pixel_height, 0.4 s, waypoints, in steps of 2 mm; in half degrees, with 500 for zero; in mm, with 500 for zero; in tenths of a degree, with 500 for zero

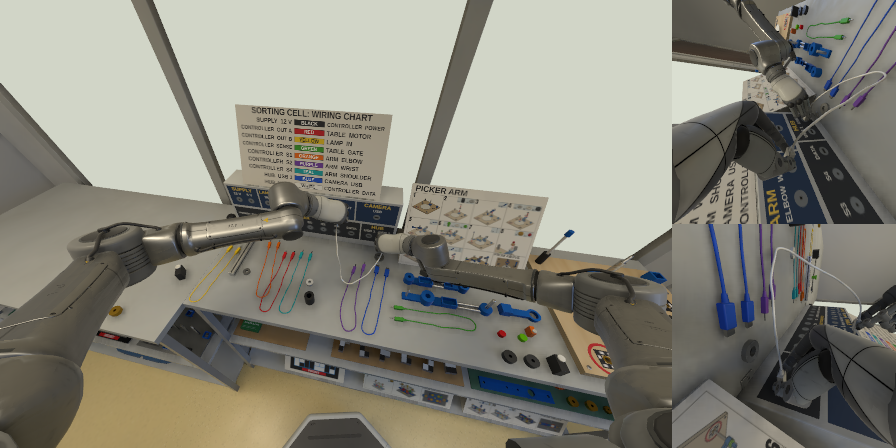R 179 639 569, 4 60 80, -100 4 3, 2, tips 16 37 133, 18 62 136, 7 49 68, -11 47 60. L 7 508 553, 16 73 67, -98 3 20, 3, tips 16 -38 135, 17 -64 136, 7 -49 67, -11 -46 60. Base. Camera 1499, 0 69 72, 100 0 0

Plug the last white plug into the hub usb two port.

R382239431501510499498t501515495i502484494m500499500r500499501 L337217495500500500497t502483495i503517494m500500501r500500500 B500500500
